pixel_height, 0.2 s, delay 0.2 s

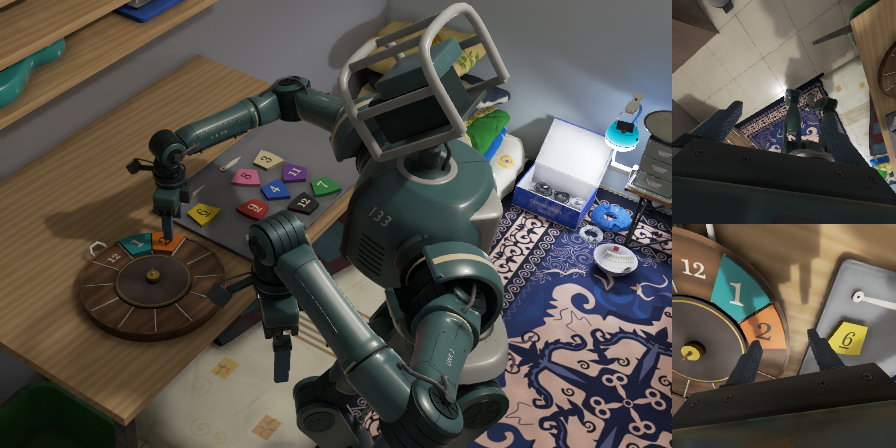R -279 1350 1534, 0 100 1, 11 -1 99, 64. L -29 1025 909, 0 100 0, -21 0 98, 110. Base. Camera 1412, 4 65 76, 100 -6 0

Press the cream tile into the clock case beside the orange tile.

R205195062500517499500 L274342387 B500500500
